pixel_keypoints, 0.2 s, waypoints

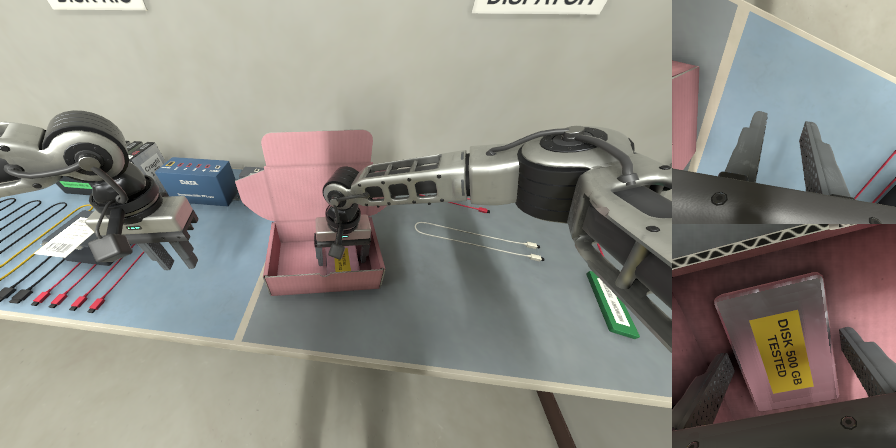R 14 84 575, 0 70 71, -100 6 -5, 92. L -268 63 408, 0 70 71, -100 5 -6, 30. Base. Head 0 45. Camera 483, 0 -71 -71

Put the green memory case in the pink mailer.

R506484461 L302475500
